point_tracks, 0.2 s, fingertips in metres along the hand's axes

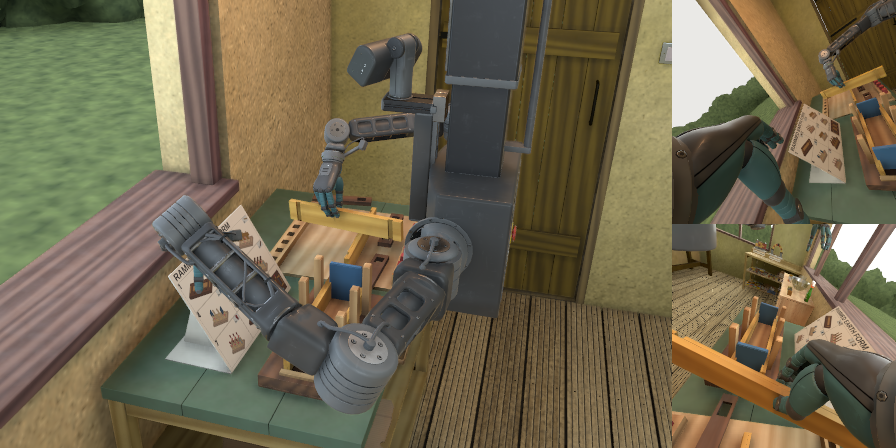R 1 -36 1956, 21 91 37, -52 42 -74, 10, tips 15 34 124, 24 59 126, 8 59 125, -11 43 56. L -263 75 1306, -7 74 67, 22 67 -71, 96, tips 15 12 123, 21 -106 124, 4 -106 125, -13 -107 122. Base. Camera 1104, 0 -89 -46
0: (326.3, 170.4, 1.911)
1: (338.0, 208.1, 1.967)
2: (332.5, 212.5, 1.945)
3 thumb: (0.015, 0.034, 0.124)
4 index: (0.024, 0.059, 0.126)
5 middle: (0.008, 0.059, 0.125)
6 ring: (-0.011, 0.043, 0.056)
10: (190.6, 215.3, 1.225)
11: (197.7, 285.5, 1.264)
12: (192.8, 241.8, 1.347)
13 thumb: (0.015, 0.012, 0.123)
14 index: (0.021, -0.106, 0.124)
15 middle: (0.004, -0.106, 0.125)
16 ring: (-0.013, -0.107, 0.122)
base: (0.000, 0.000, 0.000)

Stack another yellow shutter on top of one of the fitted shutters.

0: (321.7, 175.0, 1.862)
1: (333.0, 212.9, 1.921)
2: (331.1, 216.2, 1.904)
3 thumb: (0.019, 0.063, 0.112)
4 index: (0.021, 0.044, 0.120)
5 middle: (0.006, 0.046, 0.119)
10: (190.5, 215.3, 1.225)
11: (197.7, 285.5, 1.264)
12: (192.8, 241.7, 1.347)
